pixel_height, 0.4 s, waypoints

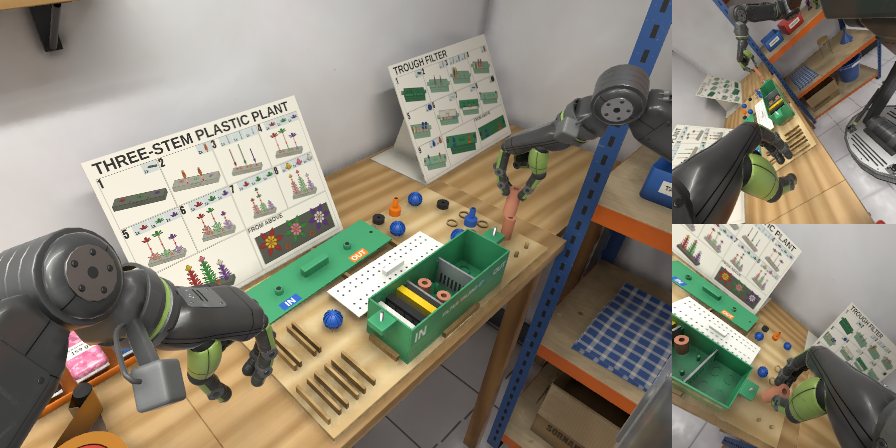R 315 433 684, 2 100 0, -67 1 74, 13, tips 16 32 125, 23 59 125, 7 63 125, -10 41 57, -22 41 51. L -101 412 285, 1 100 0, -73 0 -68, 20, tips 15 -30 124, 24 -64 126, 6 -65 126, -10 -40 66, -21 -39 60. Base. Camera 614, 0 60 80, 100 0 0

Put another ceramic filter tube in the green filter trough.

R489198186499424501487t501511497i499495499m500493497r500501499l500501499 L237379201500500500499t500500500i500501500m500500500r500500500l500500500 B500500500
